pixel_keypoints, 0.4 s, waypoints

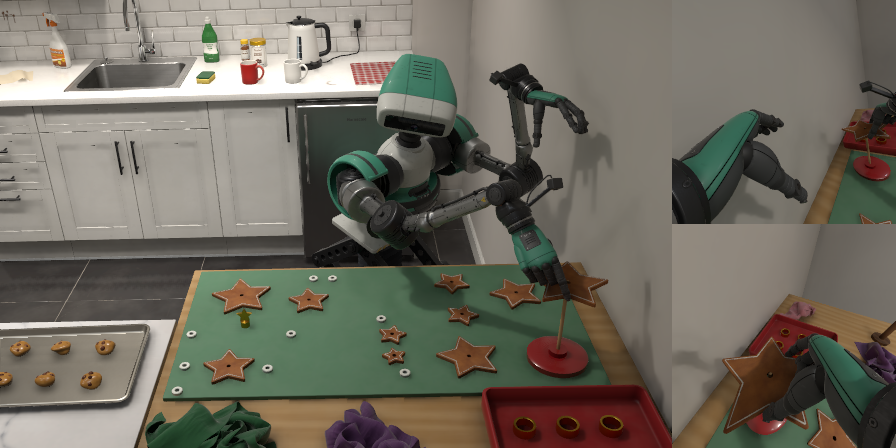R 468 123 1546, 50 76 42, 4 47 -88, 61, tips 14 -7 124, 14 93 125, 6 45 63, -10 43 56, -22 41 51. L 537 -215 1797, 11 98 -18, -62 21 75, 96, tips 15 12 123, 21 -106 124, 4 -106 125, -12 -107 122, -28 -104 102. Base. Camera 1093, -3 -87 -49

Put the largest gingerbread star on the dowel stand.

R694591536710638530720665540t501520503i502482501m500500500r500500500l501500500 L710298500t500500500 B500500500
